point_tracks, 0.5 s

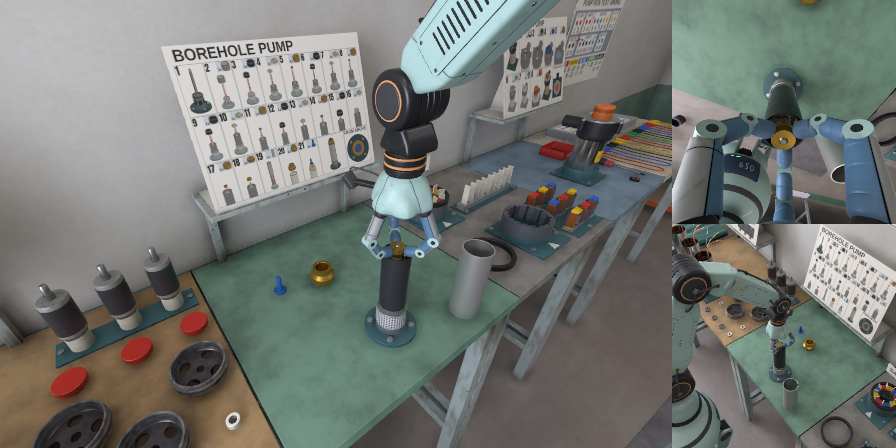R 104 46 555, 4 83 55, 87 -30 39, 22, tips 0 -19 133, 16 10 132, -17 10 133. Base. Camera 1336, -3 -84 -55
0: (401.3, 187.4, 0.489)
1: (386.0, 254.3, 0.547)
2: (405.7, 246.0, 0.563)
3: (0.000, -0.019, 0.133)
4: (0.016, 0.010, 0.132)
5: (-0.017, 0.010, 0.133)
base: (0.000, 0.000, 0.000)

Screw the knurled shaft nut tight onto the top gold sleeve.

0: (401.0, 187.3, 0.489)
1: (389.6, 251.5, 0.553)
2: (402.1, 248.6, 0.558)
3: (0.000, -0.006, 0.123)
4: (-0.002, -0.001, 0.118)
5: (0.001, -0.002, 0.119)
